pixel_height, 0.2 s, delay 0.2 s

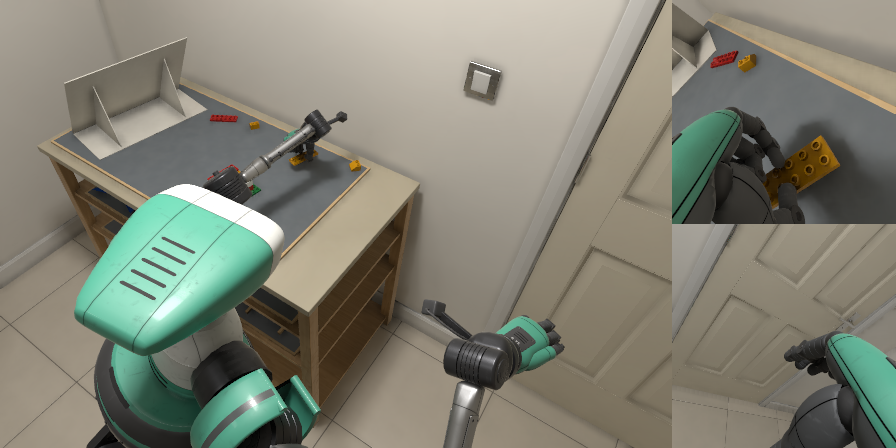R 305 741 410, 22 96 16, 78 -27 56, 96, tips 15 -12 123, 21 106 124, 4 106 125, -13 107 122, -28 104 102. L -86 1023 1257, 0 100 0, 61 0 -80, 8, tips 18 -31 106, 18 -63 108, 7 -45 64, -10 -41 57, -22 -41 52. Base. Camera 1071, 1 73 69, 100 -2 0

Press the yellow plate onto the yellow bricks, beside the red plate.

R511353330 L292147100500498500497t500498499i500504498m500500500r500499499l501501501 B500500500
